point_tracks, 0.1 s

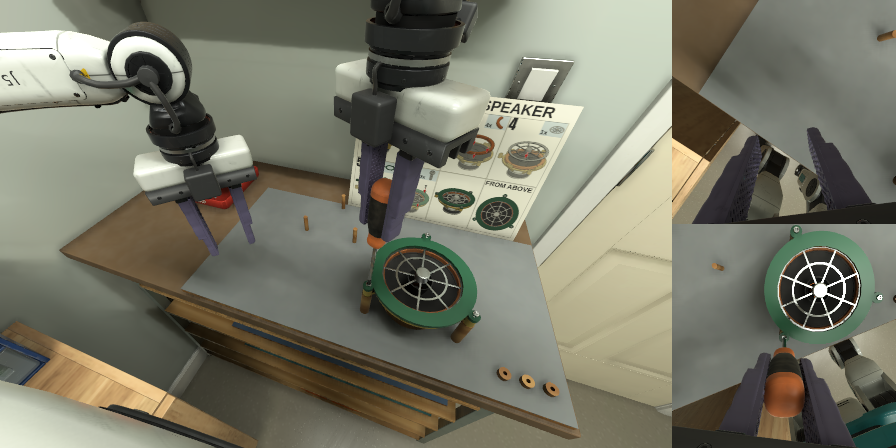R 56 -4 327, 0 71 71, 63 55 -55, 29. L -176 27 434, 0 71 71, 90 -31 31, 49. Base. Head 15 45. Camera 476, 0 -71 -71
0: (394.5, 128.8, 0.242)
1: (365.3, 210.1, 0.340)
2: (393.4, 231.0, 0.313)
10: (204.8, 180.7, 0.349)
11: (250.9, 232.7, 0.444)
12: (209.0, 246.3, 0.423)
base: (0.000, 0.000, 0.000)
head: (0.263, 0.785)

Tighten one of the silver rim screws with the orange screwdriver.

0: (394.1, 130.8, 0.244)
1: (374.4, 211.2, 0.342)
2: (384.6, 232.1, 0.315)
10: (205.1, 180.6, 0.349)
11: (251.1, 232.6, 0.444)
12: (209.2, 246.1, 0.423)
